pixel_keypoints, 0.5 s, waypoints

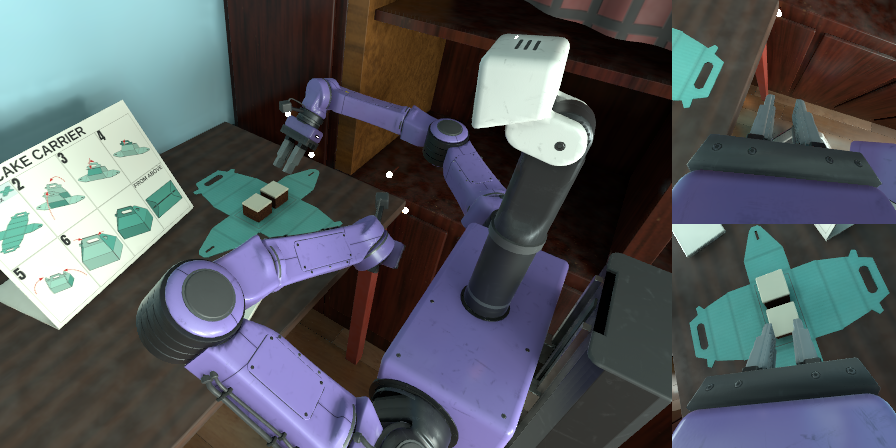R -136 -152 1148, -50 86 13, -73 -49 48, 27. L 103 58 929, 26 13 96, 90 34 -29, 27. Base. Camera 1525, 7 -75 -66

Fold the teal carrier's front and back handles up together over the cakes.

R468352502451419502439407502 L535533503555545502535534502 B619506554
